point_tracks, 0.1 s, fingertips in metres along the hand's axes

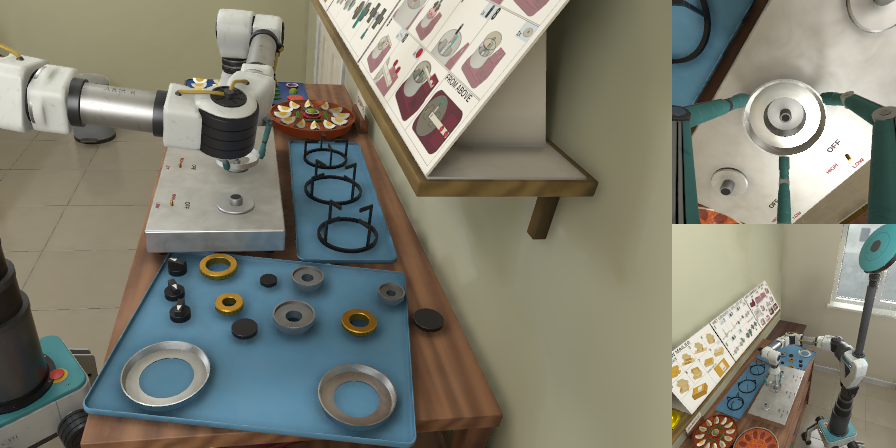R -235 -164 1301, -8 85 53, -96 7 -26, 99, tips 0 -55 199, 49 28 200, -48 28 200. Base. Camera 665, 8 -85 -53
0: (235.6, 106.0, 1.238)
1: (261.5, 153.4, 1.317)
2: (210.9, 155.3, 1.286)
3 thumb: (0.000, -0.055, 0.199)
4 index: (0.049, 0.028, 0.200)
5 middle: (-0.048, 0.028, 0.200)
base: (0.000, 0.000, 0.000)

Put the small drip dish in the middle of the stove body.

0: (235.4, 112.9, 1.246)
1: (258.0, 159.7, 1.323)
2: (214.1, 161.5, 1.296)
3 thumb: (0.000, -0.039, 0.199)
4 index: (0.027, 0.016, 0.198)
5 middle: (-0.027, 0.017, 0.198)
